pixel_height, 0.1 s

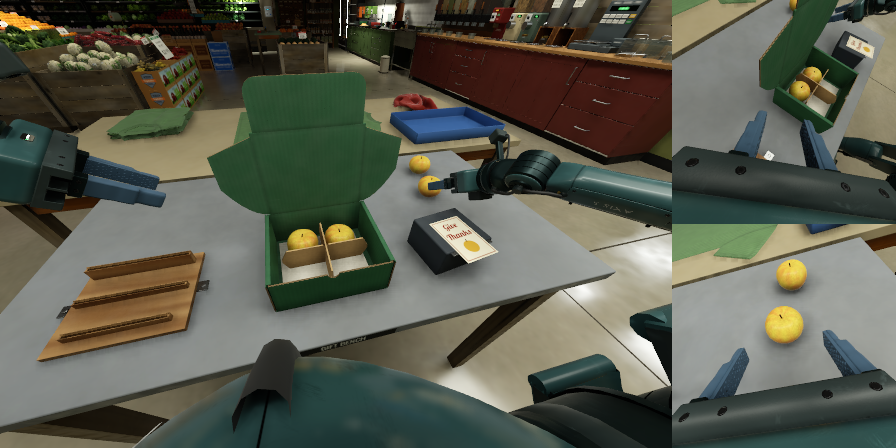R 304 330 509, -18 61 77, 97 0 23, 96. L -262 181 264, 59 67 46, 62 0 -79, 44. Base. Head -13 43. Camera 415, 0 68 73, 100 0 0

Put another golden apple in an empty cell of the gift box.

R442184069 L149188235 B500500500
